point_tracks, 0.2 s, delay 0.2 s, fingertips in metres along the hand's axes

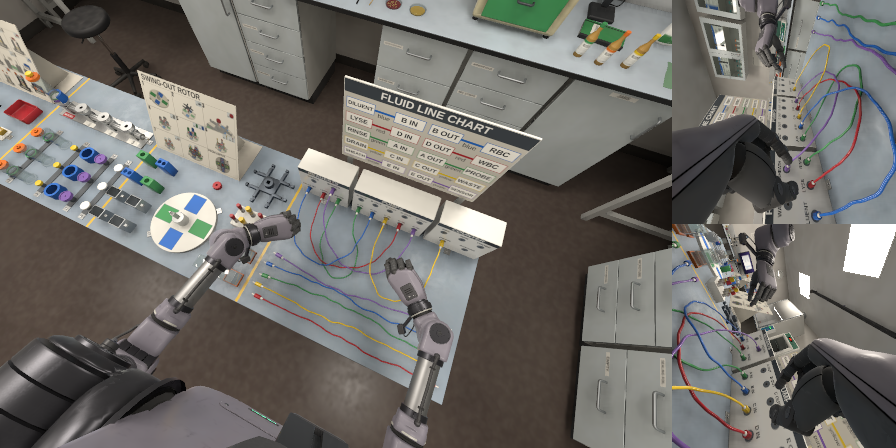R 184 121 780, 10 -51 85, -66 -68 -33, 10, tips 15 29 124, 22 64 126, 5 43 74, -11 40 66, -27 38 59. L -144 -9 833, 26 -41 88, -96 -6 26, 11, tips 15 -28 124, 22 -64 125, 5 -44 74, -11 -40 66, -27 -37 59. Base. Camera 926, 0 -36 -93
0: (399.6, 291.6, 0.678)
1: (397.7, 265.6, 0.785)
2: (392.0, 259.5, 0.775)
3 thumb: (0.015, 0.029, 0.124)
4 index: (0.022, 0.064, 0.126)
5 middle: (0.005, 0.043, 0.074)
6 ring: (-0.011, 0.040, 0.066)
7 little: (-0.027, 0.038, 0.059)
10: (273.7, 237.0, 0.728)
11: (286.6, 220.1, 0.837)
12: (295.3, 220.6, 0.829)
13 thumb: (0.015, -0.028, 0.124)
14 index: (0.022, -0.064, 0.125)
15 middle: (0.005, -0.044, 0.074)
16 ring: (-0.011, -0.040, 0.066)
17 little: (-0.027, -0.037, 0.059)
base: (0.000, 0.000, 0.000)

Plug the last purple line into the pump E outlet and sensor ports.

0: (403.8, 308.3, 0.683)
1: (412.1, 284.1, 0.784)
2: (408.2, 276.6, 0.777)
3 thumb: (0.015, 0.030, 0.124)
4 index: (0.022, 0.063, 0.126)
10: (273.3, 252.0, 0.743)
11: (282.3, 230.2, 0.847)
12: (289.3, 229.0, 0.840)
13 thumb: (0.015, -0.029, 0.125)
14 index: (0.022, -0.063, 0.126)
15 middle: (0.005, -0.044, 0.075)
17 little: (-0.027, -0.037, 0.060)
